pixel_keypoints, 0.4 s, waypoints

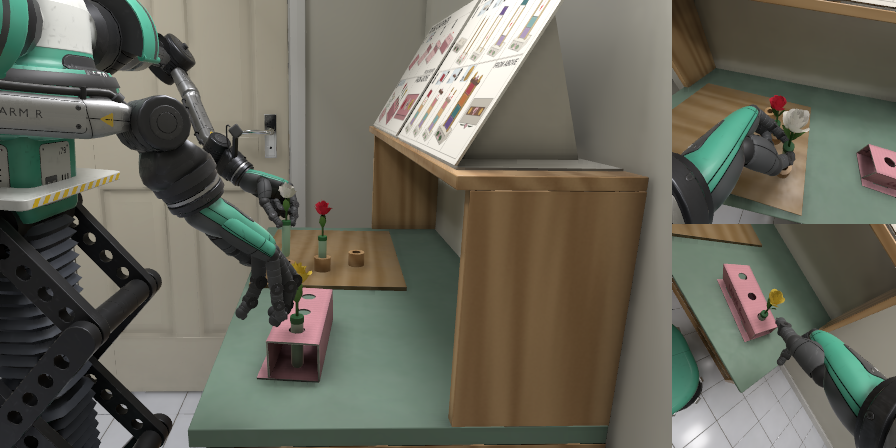R -119 98 572, -15 97 17, 86 4 52, 0, tips 64 96 80, 21 63 125, -2 93 117, -13 90 122, -32 88 110. L -105 -7 1053, 31 87 -39, -87 10 -48, 6, tips 15 -32 124, 15 -60 126, 6 -45 66, -9 -41 58, -21 -40 52. Base. Camera 1136, 1 -97 -24

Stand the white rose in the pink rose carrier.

R407472500t500500500i500500500m499499500r501501500l499503499 L434417498444489499454488497t501484495i502515495m500500497r499499499l500500499 B500500500
